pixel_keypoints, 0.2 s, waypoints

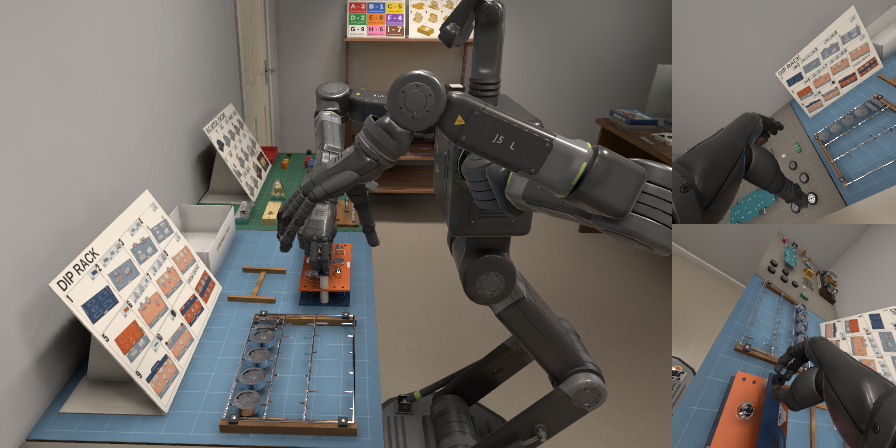R -28 91 1190, 0 91 42, -28 40 -87, 15, tips 16 31 124, 26 62 125, 4 59 125, -10 42 58, -22 42 52. L -7 19 721, -1 91 42, 100 2 -3, 96, tips 15 12 123, 21 -106 124, 4 -106 125, -13 -107 122, -28 -104 102. Base. Camera 687, 0 -91 -42

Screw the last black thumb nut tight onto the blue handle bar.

R487486500489551503484564497t494499500i505498500m503505500r500500501l500499501 L494395500535520500452518500 B500500500
